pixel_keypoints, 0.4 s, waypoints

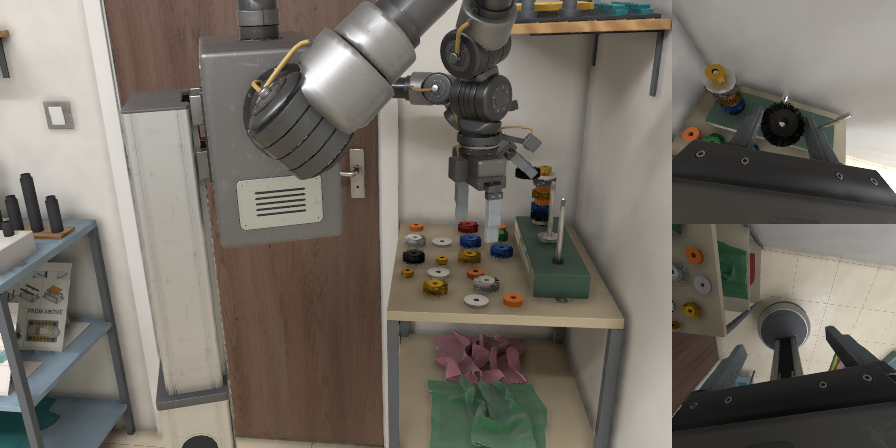R 233 -3 1040, 4 94 35, 20 34 -92, 110. L 461 -133 1495, 77 61 18, -7 35 -93, 56. Base. Camera 670, -4 -94 -35

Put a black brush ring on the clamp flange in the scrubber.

R640391500 L673365496713417499706407494 B500500500
